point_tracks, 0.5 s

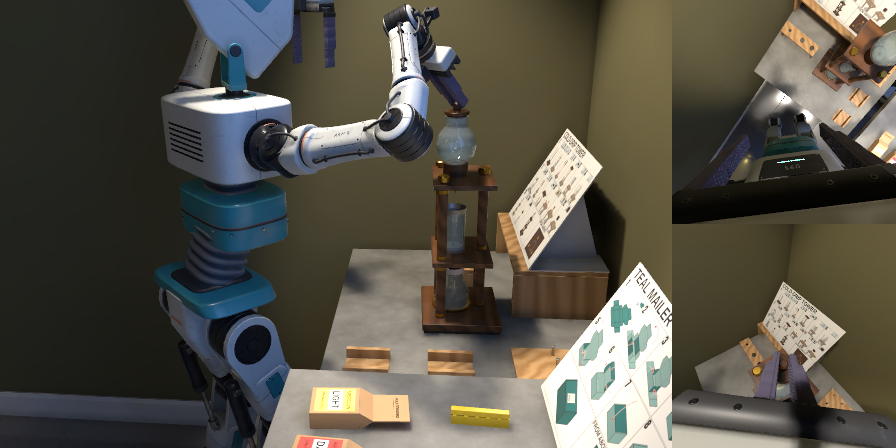R 281 -285 1589, 57 50 66, 63 25 -73, 17. L -57 -411 1736, 3 94 34, 61 25 -75, 128. Base. Camera 1555, -3 -94 -34
0: (432.2, 65.6, 1.510)
1: (450.9, 98.3, 1.602)
2: (463.0, 100.2, 1.576)
10: (310.1, 9.6, 1.695)
11: (329.9, 61.7, 1.680)
12: (295.6, 57.3, 1.792)
base: (0.000, 0.000, 0.000)

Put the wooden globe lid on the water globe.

0: (432.0, 68.6, 1.512)
1: (448.4, 100.6, 1.610)
2: (465.4, 103.3, 1.572)
10: (310.0, 9.6, 1.695)
11: (329.8, 61.7, 1.680)
12: (295.6, 57.3, 1.792)
